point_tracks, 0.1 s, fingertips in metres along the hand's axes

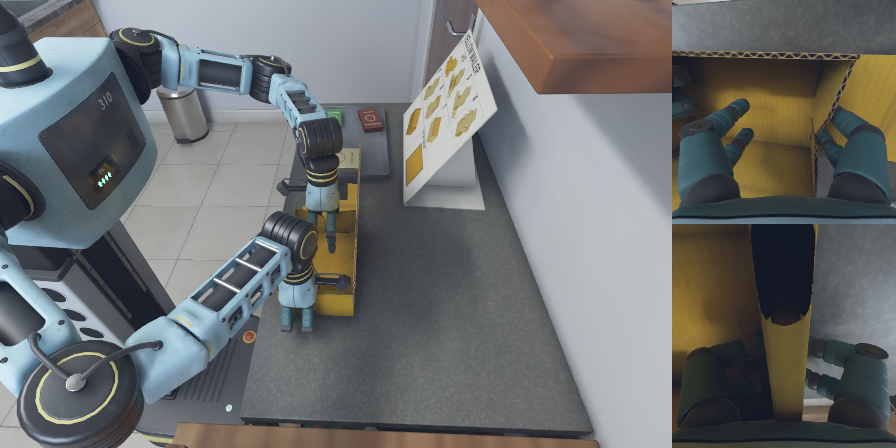R -61 173 723, 4 69 72, -10 72 -69, 4, tips 19 -9 107, 19 11 108, -19 12 108, -19 -9 105. L -24 20 803, 2 79 61, 7 -61 79, 72, tips 19 44 131, 19 -44 131, -19 -44 131, -19 44 131. Base. Camera 1494, -4 -69 -72
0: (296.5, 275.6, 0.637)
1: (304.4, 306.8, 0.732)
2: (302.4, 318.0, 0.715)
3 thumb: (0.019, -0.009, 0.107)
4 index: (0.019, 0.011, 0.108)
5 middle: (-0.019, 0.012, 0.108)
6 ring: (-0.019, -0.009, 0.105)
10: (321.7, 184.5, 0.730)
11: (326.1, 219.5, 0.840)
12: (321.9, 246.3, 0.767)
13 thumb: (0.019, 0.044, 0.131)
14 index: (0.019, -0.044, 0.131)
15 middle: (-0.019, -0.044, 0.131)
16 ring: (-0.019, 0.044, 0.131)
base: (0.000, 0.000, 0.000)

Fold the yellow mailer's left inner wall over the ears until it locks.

0: (296.8, 278.1, 0.642)
1: (304.4, 309.5, 0.735)
2: (302.8, 318.6, 0.721)
3 thumb: (0.019, -0.006, 0.105)
4 index: (0.019, 0.004, 0.102)
5 middle: (-0.019, 0.004, 0.102)
6 ring: (-0.019, -0.005, 0.103)
10: (320.9, 189.4, 0.720)
11: (325.6, 224.8, 0.828)
12: (321.4, 251.8, 0.756)
